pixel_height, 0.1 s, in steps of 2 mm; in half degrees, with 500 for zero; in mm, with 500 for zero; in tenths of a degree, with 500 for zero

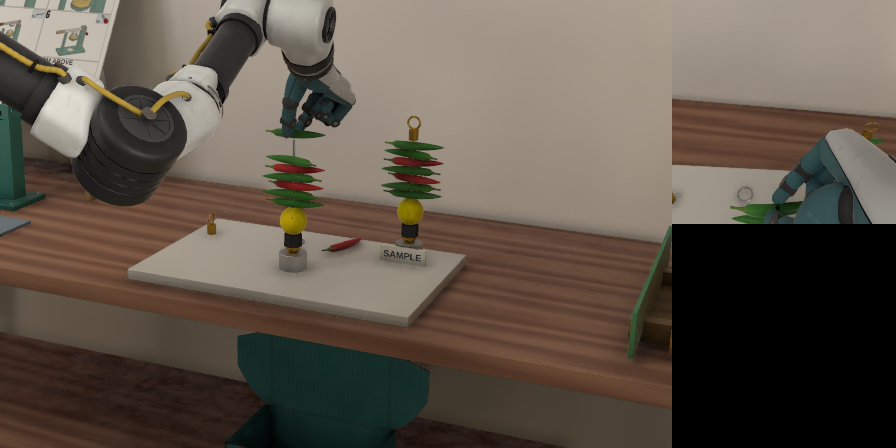R -48 339 1507, -36 88 31, 65 0 76, 1, tips 16 34 124, 16 55 125, 7 45 62, -11 42 56, -22 42 51. Base. Camera 1380, 1 30 95, 100 -2 0

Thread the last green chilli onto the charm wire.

R295130518500500500499t501511496i502489496m500500500r500500500l501500500 B500500500
